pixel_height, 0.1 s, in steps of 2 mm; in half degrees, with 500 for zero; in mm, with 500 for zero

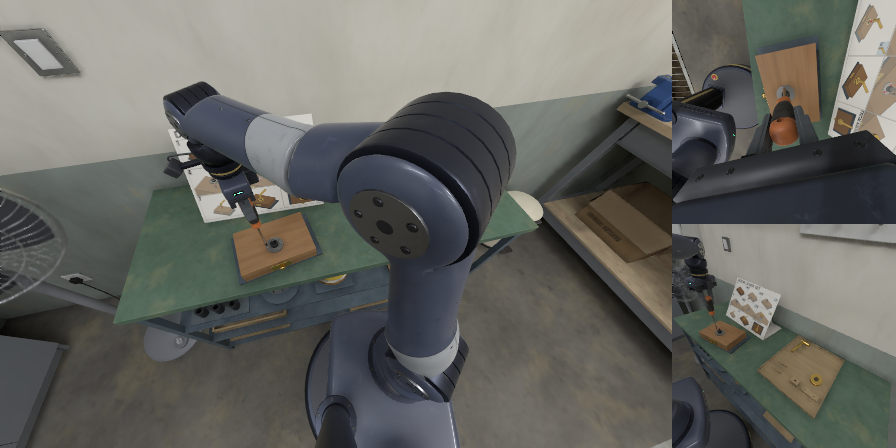R -202 402 321, -1 100 0, -49 0 87, 31. Camera 1442, 0 82 57, 100 0 0

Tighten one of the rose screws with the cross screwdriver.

R247209520501443500491
